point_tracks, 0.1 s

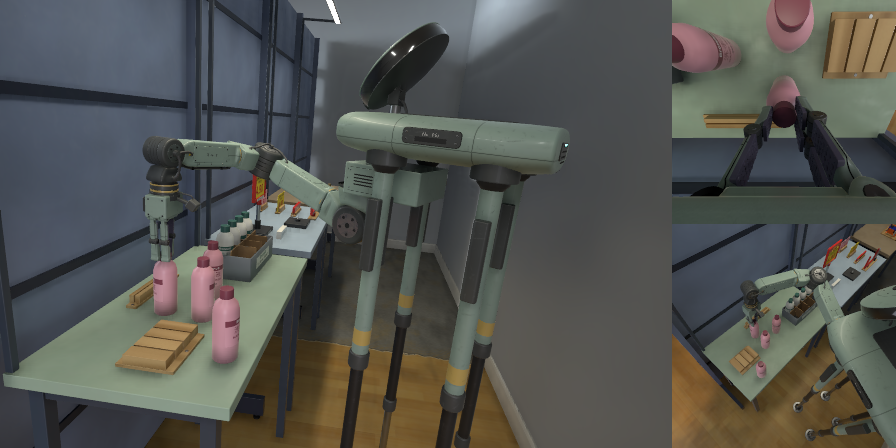R -424 68 990, -10 96 25, -11 24 -96, 28. Base. Camera 517, 9 -96 -25
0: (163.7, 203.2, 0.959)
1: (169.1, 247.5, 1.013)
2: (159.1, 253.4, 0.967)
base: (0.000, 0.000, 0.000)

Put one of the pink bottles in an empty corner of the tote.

0: (163.5, 193.9, 0.954)
1: (168.5, 239.1, 1.005)
2: (159.5, 244.1, 0.963)
